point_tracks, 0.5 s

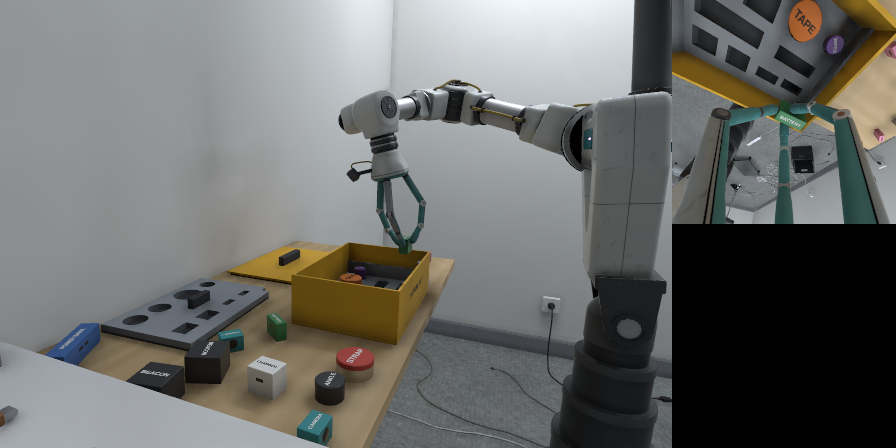R 153 37 922, 23 96 15, 38 -23 90, 21, tips 0 -17 199, 15 8 200, -15 9 199. Base. Camera 343, 2 -98 -19
0: (392.2, 187.5, 0.904)
1: (401.0, 241.9, 0.904)
2: (405.2, 237.0, 0.941)
3: (0.000, -0.017, 0.199)
4: (0.015, 0.008, 0.200)
5: (-0.015, 0.009, 0.199)
base: (0.000, 0.000, 0.000)

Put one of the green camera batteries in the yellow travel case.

0: (392.5, 208.3, 0.913)
1: (400.1, 261.4, 0.920)
2: (402.8, 258.0, 0.943)
3: (0.000, -0.013, 0.198)
4: (0.008, 0.005, 0.198)
5: (-0.009, 0.006, 0.197)
